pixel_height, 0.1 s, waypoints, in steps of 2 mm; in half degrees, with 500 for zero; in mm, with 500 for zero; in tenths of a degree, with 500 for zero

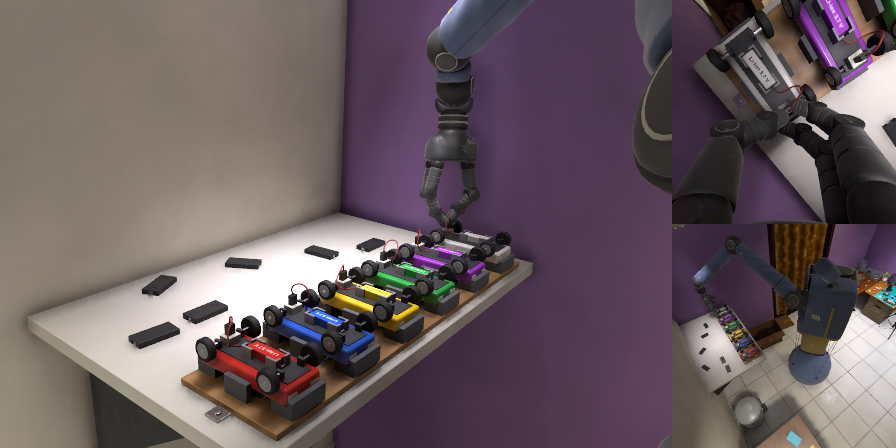R 244 344 1139, 1 98 -20, -97 -4 -23, 0, tips 0 -5 173, 15 17 179, -15 2 174. Base. Camera 1231, 1 31 95, 100 -3 0

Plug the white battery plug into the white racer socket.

R448217442501500500501t500525484i500469485m500484491 B500500500
